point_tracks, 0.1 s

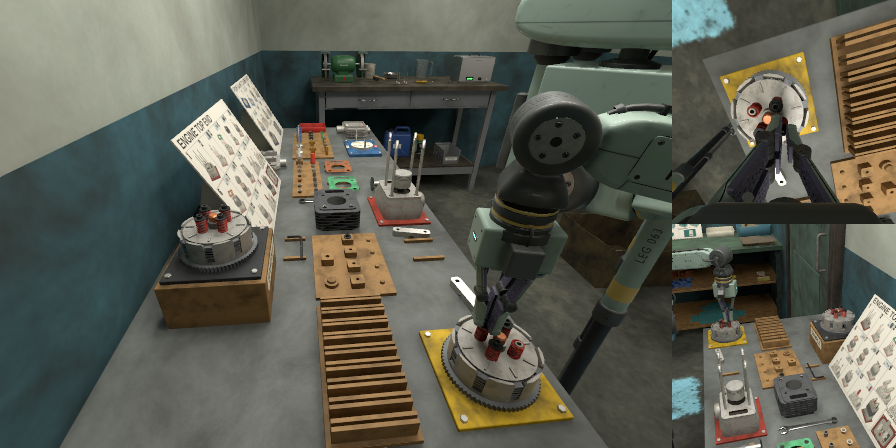R 205 122 437, -1 86 51, -99 -10 14, 5. Base. Camera 431, 1 -86 -51
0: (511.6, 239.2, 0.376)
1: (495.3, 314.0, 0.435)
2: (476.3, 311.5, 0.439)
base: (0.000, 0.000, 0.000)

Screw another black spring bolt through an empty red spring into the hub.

0: (511.6, 237.9, 0.376)
1: (493.7, 315.1, 0.432)
2: (478.5, 308.2, 0.443)
